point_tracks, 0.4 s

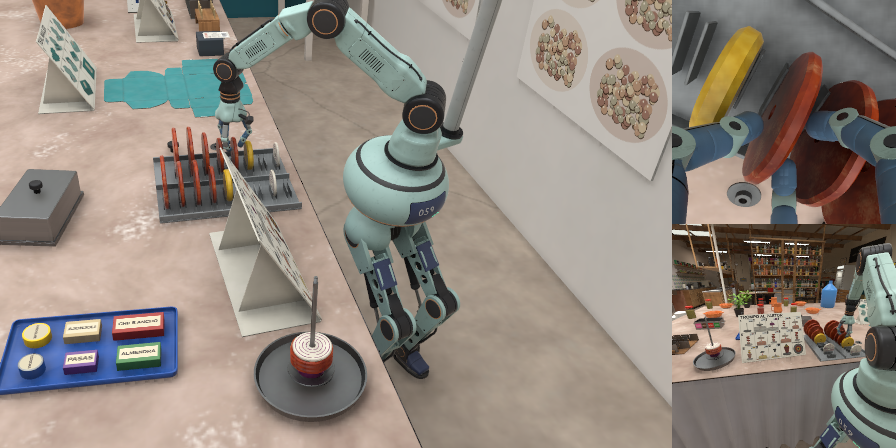R -326 -252 2048, -5 82 57, -96 11 -25, 33, tips 0 -24 147, 22 13 146, -21 12 147. Base. Camera 1060, 6 -82 -56
0: (229.7, 107.6, 1.979)
1: (239.5, 142.1, 2.054)
2: (222.7, 143.5, 2.041)
3: (0.000, -0.024, 0.147)
4: (0.022, 0.013, 0.146)
5: (-0.021, 0.012, 0.147)
base: (0.000, 0.000, 0.000)

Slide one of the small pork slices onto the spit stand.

0: (229.8, 107.5, 1.979)
1: (238.0, 142.2, 2.053)
2: (224.2, 143.2, 2.042)
3: (0.000, -0.019, 0.147)
4: (0.018, 0.011, 0.146)
5: (-0.017, 0.010, 0.147)
